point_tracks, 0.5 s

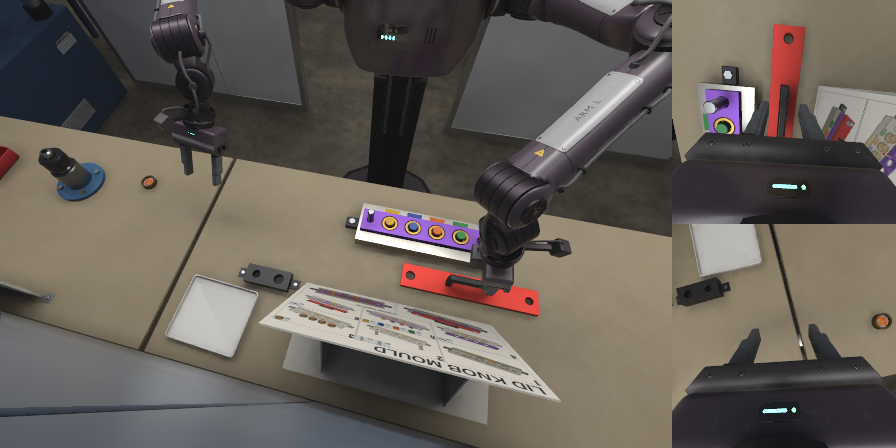R -313 -116 782, -16 81 56, -91 -34 23, 70. L 318 110 686, 26 50 83, -24 86 -45, 43. Base. Camera 767, -4 -47 -88
0: (198.1, 123.5, 0.715)
1: (217.5, 179.5, 0.772)
2: (186.2, 167.9, 0.793)
10: (498.3, 251.5, 0.586)
11: (489.2, 291.2, 0.672)
12: (490.1, 262.8, 0.700)
base: (0.000, 0.000, 0.000)

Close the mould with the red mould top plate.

0: (199.0, 123.4, 0.715)
1: (218.2, 179.5, 0.771)
2: (186.9, 167.9, 0.792)
10: (498.9, 251.3, 0.587)
11: (489.7, 291.0, 0.672)
12: (490.6, 262.6, 0.700)
